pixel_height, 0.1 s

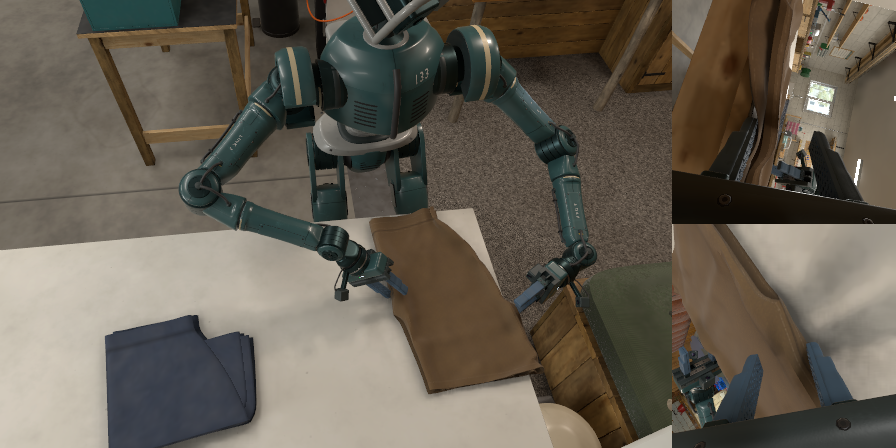R 138 1051 553, 69 70 -18, -68 71 20, 43. L 420 1051 512, -81 10 -58, -9 -99 -6, 51. Base. Camera 1086, 0 82 58, 100 0 0

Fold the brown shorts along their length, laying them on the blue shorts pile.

R394290034 L517304040502500498499 B500500500
